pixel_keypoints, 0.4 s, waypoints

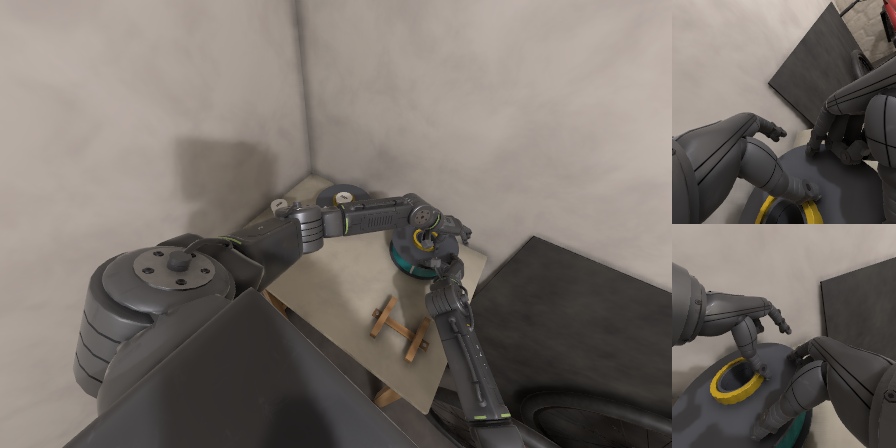R 292 100 700, -21 -23 95, 97 -19 17, 62, tips 14 -11 103, 13 91 103, 5 37 63, -8 34 56, -18 33 50. L 335 59 713, 26 60 75, -96 23 14, 75, tips 24 3 104, 20 -84 106, 5 -86 106, -9 -36 47, -19 -35 43. Base. Camera 669, 0 -65 -76

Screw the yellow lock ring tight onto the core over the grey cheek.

R627579509588558510610549506t480502497i498502499r500500500l500500500 L600488511580531510617520508t492502500i500499500m500500500r501501500l501500501 B500500500
